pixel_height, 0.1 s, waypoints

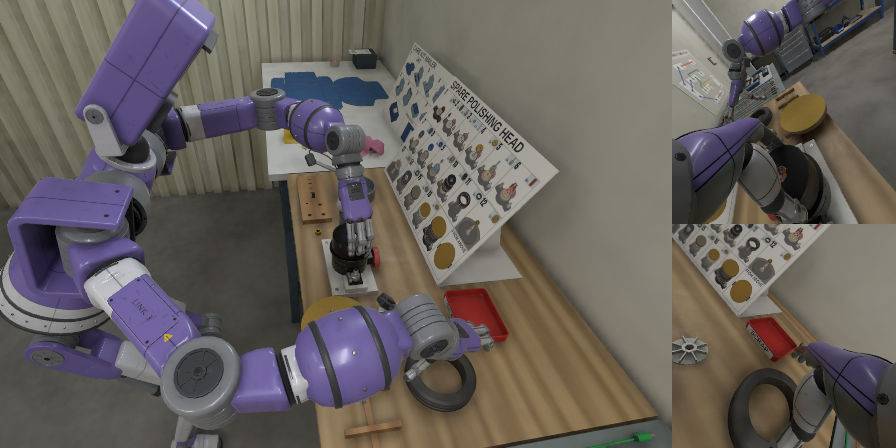R 215 642 376, 0 100 0, 87 0 50, 96, tips 15 -34 108, 21 128 109, 4 129 110, -13 129 106. L 47 600 660, 0 100 1, -28 0 96, 79, tips 16 1 125, 23 -93 127, 6 -95 126, -13 -93 122. Base. Camera 703, 2 65 76, 100 -3 0

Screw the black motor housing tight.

R442359061500500500499t500500499i500501500m500500500r500500500 L351236104500556500491t499498500i499500500m499500500r500499500 B500500500
